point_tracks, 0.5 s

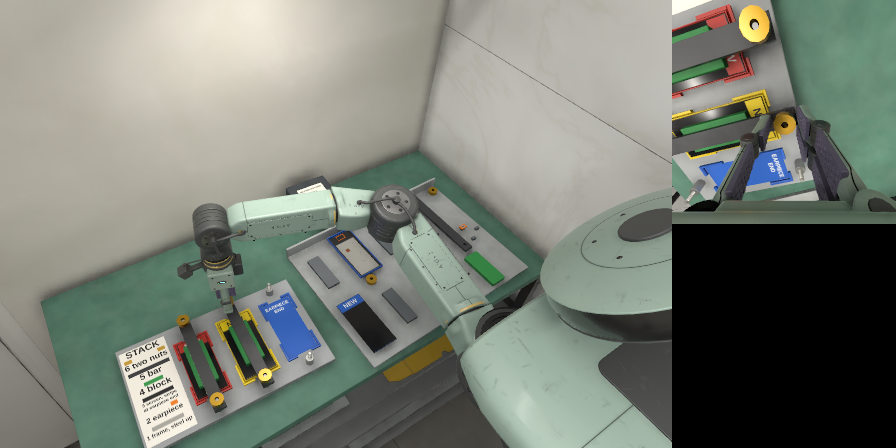R -251 173 1130, -4 68 73, -25 -71 65, 33. Base. Camera 1021, 4 -68 -73
0: (218.8, 265.8, 1.042)
1: (227.0, 307.5, 1.113)
2: (224.5, 288.8, 1.147)
base: (0.000, 0.000, 0.000)

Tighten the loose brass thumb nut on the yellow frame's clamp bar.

0: (218.9, 265.5, 1.043)
1: (236.9, 299.9, 1.128)
2: (214.9, 295.6, 1.133)
